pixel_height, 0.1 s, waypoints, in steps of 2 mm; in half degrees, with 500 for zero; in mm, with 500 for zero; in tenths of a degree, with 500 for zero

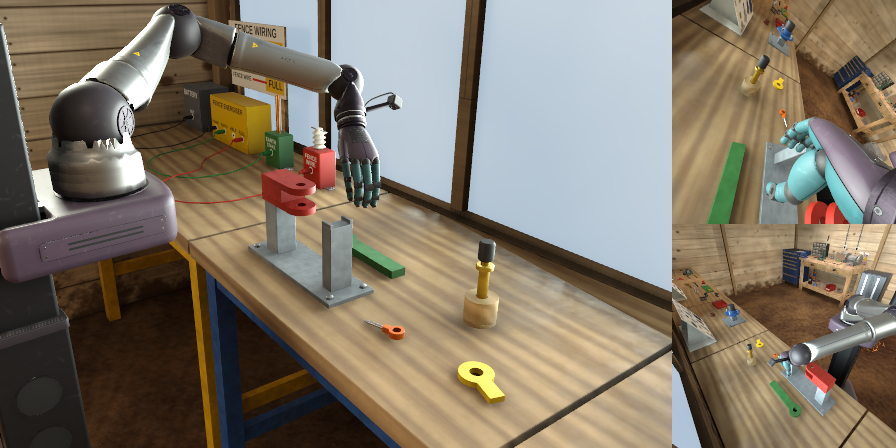R 60 410 1164, 0 100 -1, 23 -1 -97, 62, tips 15 8 124, 21 85 126, 4 86 125, -12 86 122, -27 88 109. Base. Camera 1381, 0 38 93, 100 0 0

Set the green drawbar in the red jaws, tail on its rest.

R364202470501541500501t500500500i500500500m500501500r500501500l500500500 B500500500
